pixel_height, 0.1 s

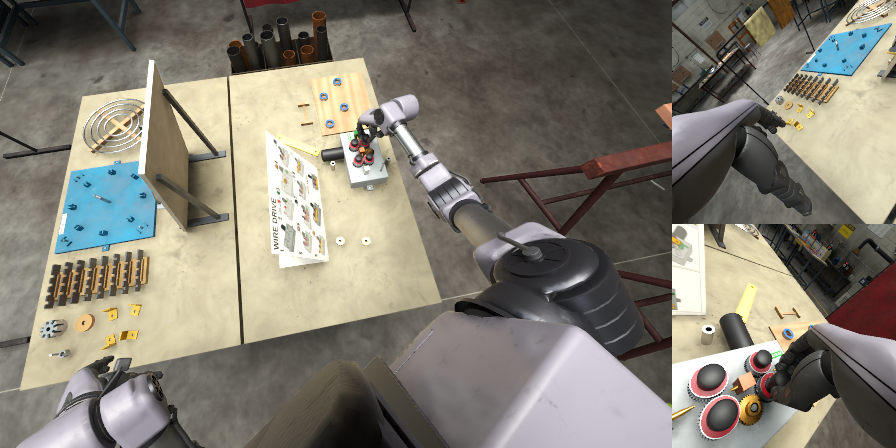R 117 730 604, 0 100 0, -72 0 69, 21, tips 14 28 125, 22 63 126, 5 65 125, -12 43 56, -28 40 51. L -441 554 -147, 0 100 0, 99 0 -17, 96, tips 15 12 123, 26 -105 124, 5 -106 125, -16 -106 122, -40 -102 103. Base. Camera 842, 0 95 32, 100 0 0

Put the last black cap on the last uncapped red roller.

R364137106500500499485t502515496i499491497m500494498r500500500l500499501 L129370287500500500500 B500500500
